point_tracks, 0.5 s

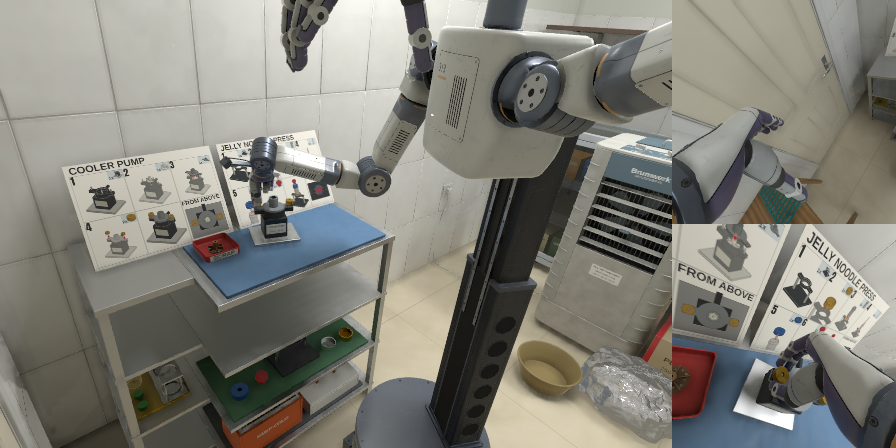R -248 -65 1245, -5 88 47, -26 -46 85, 23, tips 19 28 124, 24 65 125, 6 66 124, -10 43 56, -22 42 51. L 23 -148 348, -6 88 47, 97 -5 22, 96, tips 15 12 123, 21 -106 124, 4 -106 125, -13 -107 122, -28 -104 102. Camera 676, 6 -88 -47
0: (254.9, 166.4, 1.189)
1: (257.2, 205.4, 1.227)
2: (255.9, 199.7, 1.263)
3: (0.019, 0.028, 0.124)
4: (0.024, 0.065, 0.125)
5: (0.006, 0.066, 0.124)
6: (-0.010, 0.043, 0.056)
7: (-0.022, 0.042, 0.051)
10: (376.2, -120.8, 0.292)
11: (422.2, 57.5, 0.361)
12: (295.8, 51.7, 0.335)
13: (0.015, 0.012, 0.123)
14: (0.021, -0.106, 0.124)
15: (0.004, -0.106, 0.125)
16: (-0.013, -0.107, 0.122)
17: (-0.028, -0.104, 0.102)

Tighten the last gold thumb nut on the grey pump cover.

0: (255.5, 166.5, 1.189)
1: (263.3, 203.4, 1.242)
2: (250.5, 201.7, 1.248)
3: (0.015, 0.028, 0.124)
4: (0.024, 0.066, 0.125)
5: (0.006, 0.068, 0.125)
6: (-0.010, 0.040, 0.066)
7: (-0.021, 0.039, 0.060)
10: (375.4, -120.7, 0.292)
11: (421.7, 57.4, 0.361)
12: (295.3, 51.7, 0.335)
